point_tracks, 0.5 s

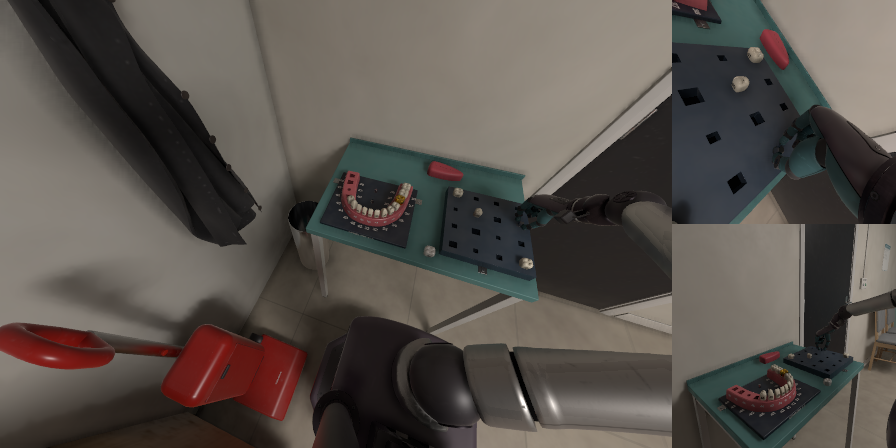R 577 -5 693, 0 55 83, -19 -82 54, 6, tips 15 32 124, 15 63 125, 7 43 74, -10 40 66, -21 39 59. Base. Camera 1417, 0 -56 -83
0: (552.9, 195.8, 0.593)
1: (524.3, 224.7, 0.686)
2: (518.9, 217.8, 0.700)
3: (0.015, 0.032, 0.124)
4: (0.015, 0.063, 0.125)
5: (0.007, 0.043, 0.074)
6: (-0.010, 0.040, 0.066)
7: (-0.021, 0.039, 0.059)
base: (0.000, 0.000, 0.000)

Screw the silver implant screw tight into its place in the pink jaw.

0: (561.4, 186.9, 0.567)
1: (529.8, 217.3, 0.661)
2: (525.3, 212.0, 0.672)
3: (0.015, 0.037, 0.124)
4: (0.016, 0.057, 0.125)
5: (0.007, 0.044, 0.074)
6: (-0.010, 0.039, 0.066)
7: (-0.021, 0.039, 0.060)
